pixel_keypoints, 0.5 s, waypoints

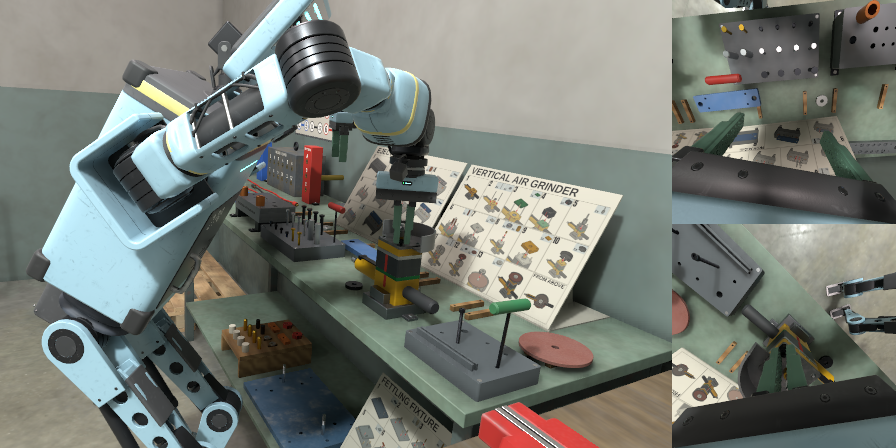R 126 25 960, -6 98 21, -99 -8 9, 9. L 8 -196 1429, -5 97 25, -18 -25 95, 106. Base. Camera 407, 7 -97 -24

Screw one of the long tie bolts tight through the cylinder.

R570425499573517509556519489 L504332500
